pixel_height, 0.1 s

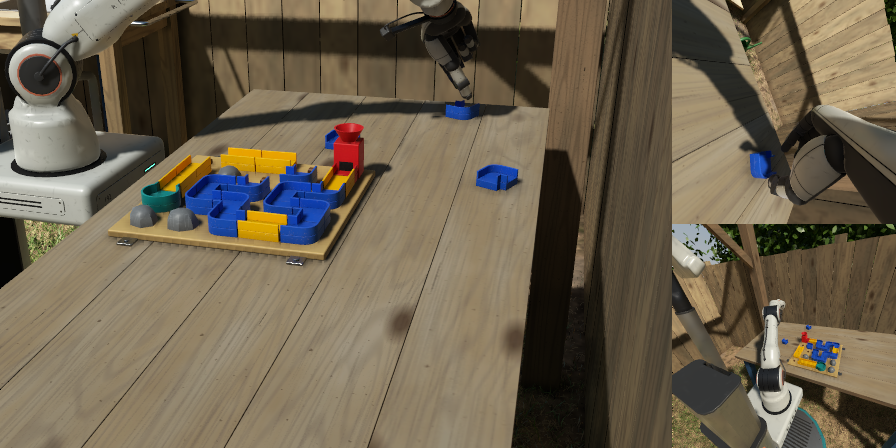R 255 479 1731, 46 89 4, -9 0 100, 29, tips 21 32 176, 21 102 178, 9 62 105, -14 57 94, -31 56 84. Base. Camera 545, 0 42 91, 100 1 0

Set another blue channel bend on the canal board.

R460086063500500500501t501498500i500501500m500499500r500500500l500500500 B500500500
